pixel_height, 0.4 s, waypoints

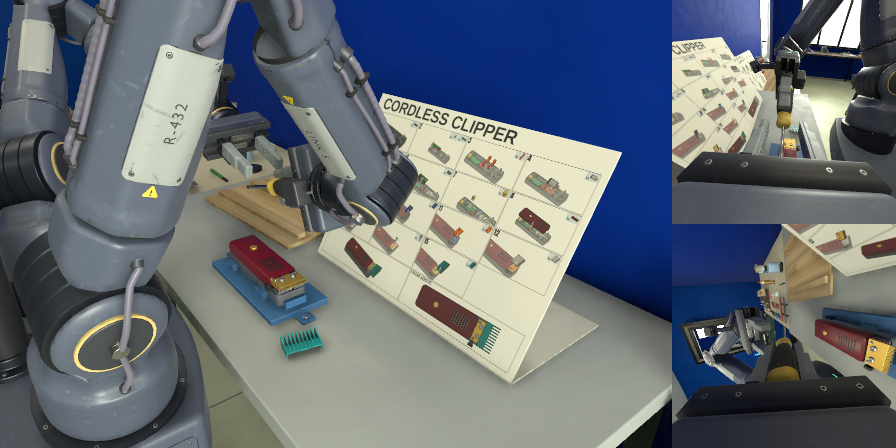R -80 286 710, -54 31 79, 17 95 -25, 29. L -121 272 767, 55 26 -79, -82 0 -57, 42. Base. Camera 469, -1 44 90, 100 3 0

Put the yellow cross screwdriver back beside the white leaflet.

R285185183500500500483 L270173189500500500500 B500500500
